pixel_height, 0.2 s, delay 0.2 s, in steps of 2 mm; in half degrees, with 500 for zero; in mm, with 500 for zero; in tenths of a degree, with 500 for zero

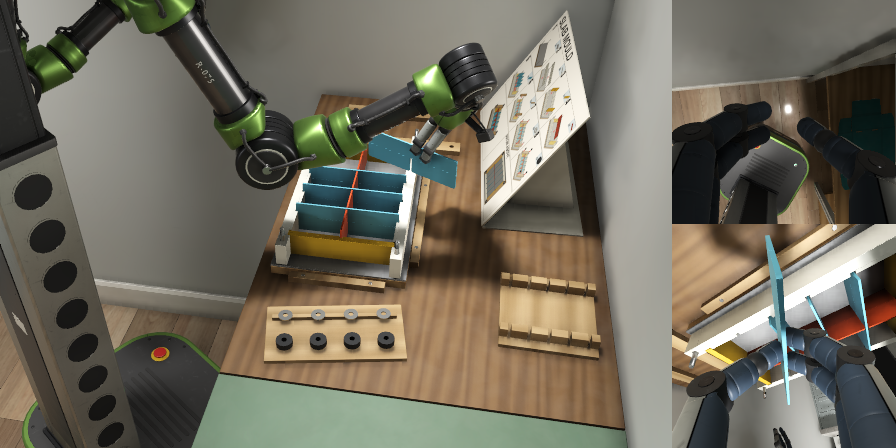R 160 810 1167, -38 91 16, -56 -9 -82, 0, tips 0 -7 144, 12 6 146, -12 7 145. L -296 848 1567, 16 94 29, 93 -5 -35, 22, tips 0 20 145, 12 -19 146, -12 -19 146. Base. Camera 1833, 0 64 76, 100 0 0

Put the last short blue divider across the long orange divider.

R382127507501457501501t500521487i500480490m500481490 L205063492500500500501t500500500i500500500m500500500 B500500500
